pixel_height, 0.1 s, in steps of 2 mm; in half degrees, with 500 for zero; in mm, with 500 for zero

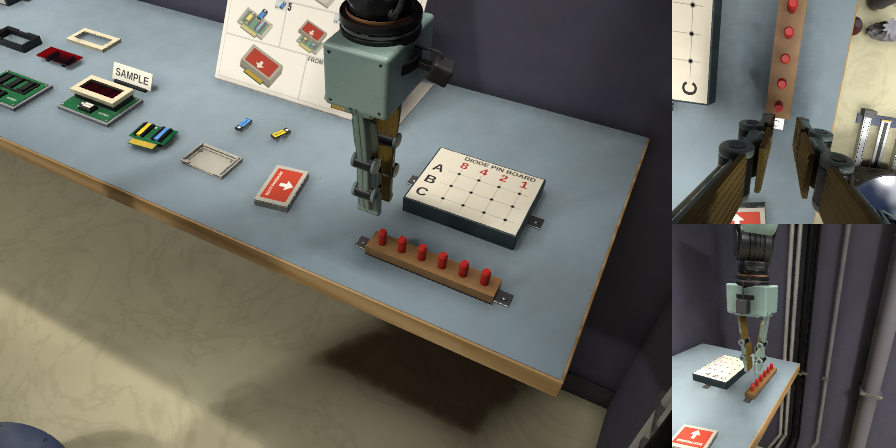R 40 550 621, 0 100 0, -51 0 -86, 22. Camera 1514, -2 70 71, 100 3 0

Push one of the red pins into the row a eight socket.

R379203469500500500500
